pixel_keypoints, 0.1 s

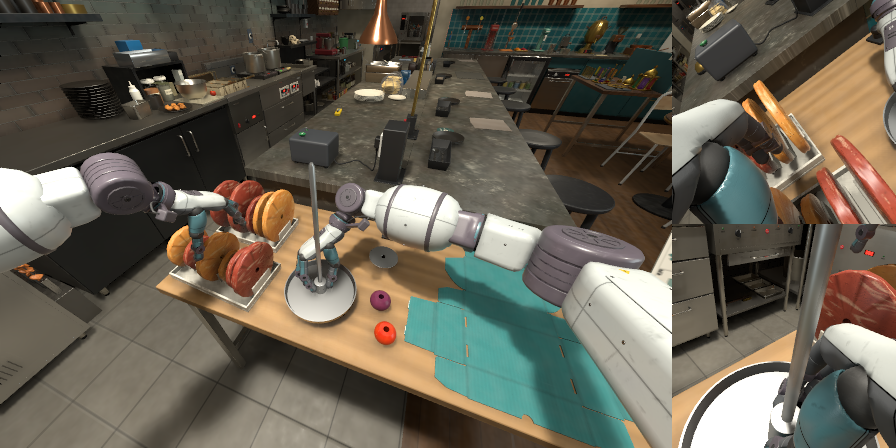R -46 168 668, 7 95 30, -99 11 -12, 26, tips 22 32 153, 30 78 154, 6 79 155. L -308 33 631, 0 75 67, -44 60 -67, 119, tips 21 14 152, 30 -130 153, 6 -130 155. Base. Head 6 41. Camera 623, 0 -75 -66

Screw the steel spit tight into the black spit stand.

R486528500488588493478585509t501515496i499492498m500494498 L368462500363543500403494500t500500500i500500500m500500500 B500500500 E501500
